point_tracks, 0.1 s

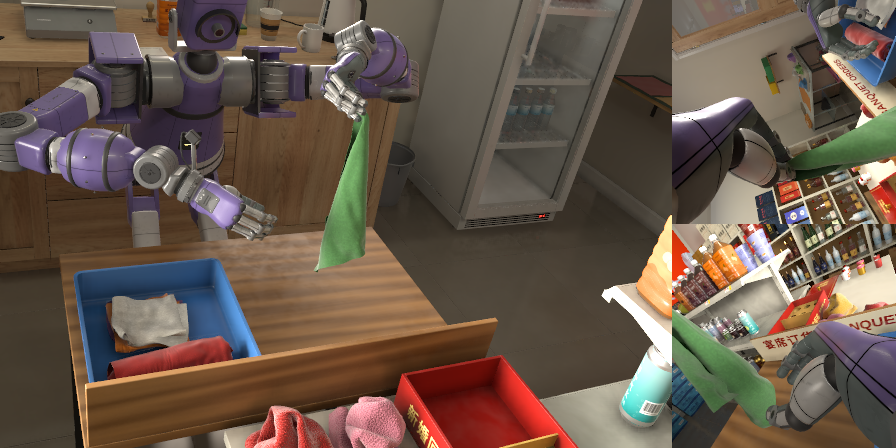R -140 -18 1350, 70 24 68, 50 52 -70, 35, tips 15 22 124, 21 71 125, 4 72 126, -13 72 122. L 42 -206 1299, 47 74 -47, 82 -17 55, 0, tips 14 -41 125, 20 -51 126, 4 -46 125, -12 -47 121. Base. Camera 927, 16 -84 -52
0: (212.9, 197.3, 1.269)
1: (257.1, 206.5, 1.369)
2: (269.2, 220.9, 1.331)
3: (0.015, 0.022, 0.124)
4: (0.021, 0.071, 0.125)
5: (0.004, 0.072, 0.126)
6: (-0.013, 0.072, 0.122)
10: (327.7, 71.9, 1.356)
11: (361.9, 112.5, 1.304)
12: (353.4, 113.3, 1.293)
13: (0.014, -0.041, 0.125)
14: (0.020, -0.051, 0.126)
15: (0.004, -0.046, 0.125)
16: (-0.012, -0.047, 0.121)
base: (0.000, 0.000, 0.000)

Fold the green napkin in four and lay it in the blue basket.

0: (212.9, 197.3, 1.269)
1: (257.2, 206.5, 1.369)
2: (269.3, 220.8, 1.331)
3: (0.015, 0.021, 0.124)
5: (0.004, 0.073, 0.126)
6: (-0.012, 0.072, 0.121)
10: (333.4, 74.5, 1.363)
11: (363.5, 113.1, 1.300)
12: (354.3, 113.6, 1.291)
13: (0.017, -0.061, 0.117)
14: (0.020, -0.039, 0.121)
15: (0.005, -0.042, 0.122)
16: (-0.012, -0.048, 0.121)
